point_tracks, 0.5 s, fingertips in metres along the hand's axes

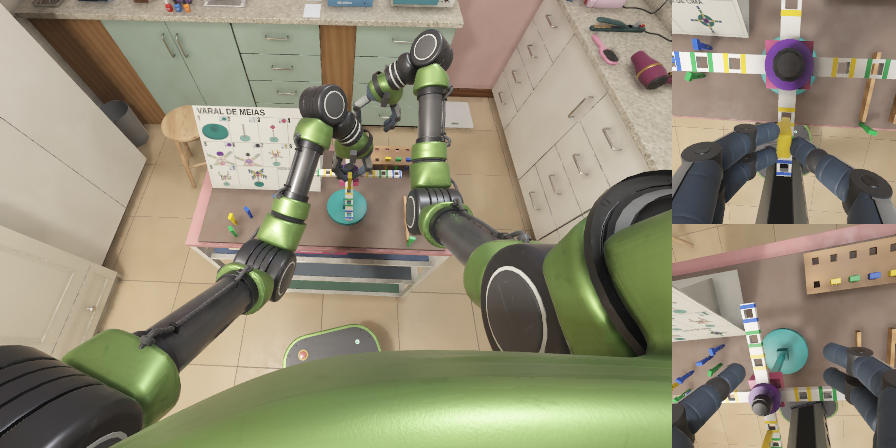R 107 -294 807, -14 38 91, 99 13 10, 65, tips 0 -42 145, 12 41 147, -12 41 147. L 38 -134 756, -3 42 91, 100 8 -1, 7, tips 0 13 145, 12 -12 146, -12 -12 146. Base. Camera 934, 0 -44 -90
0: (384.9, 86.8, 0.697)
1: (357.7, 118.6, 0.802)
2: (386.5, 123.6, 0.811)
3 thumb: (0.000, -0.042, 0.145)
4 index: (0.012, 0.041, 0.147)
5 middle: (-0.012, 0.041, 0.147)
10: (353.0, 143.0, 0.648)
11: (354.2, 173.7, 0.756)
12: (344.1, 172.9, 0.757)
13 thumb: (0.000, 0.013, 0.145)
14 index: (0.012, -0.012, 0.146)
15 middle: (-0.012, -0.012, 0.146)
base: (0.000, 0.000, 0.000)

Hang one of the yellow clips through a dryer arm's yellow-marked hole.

0: (384.8, 86.8, 0.697)
1: (357.6, 118.6, 0.802)
2: (386.6, 123.6, 0.811)
10: (352.8, 147.5, 0.659)
11: (352.7, 176.8, 0.768)
12: (345.4, 176.3, 0.768)
13 thumb: (0.000, 0.005, 0.142)
14 index: (0.012, -0.006, 0.144)
15 middle: (-0.012, -0.006, 0.144)
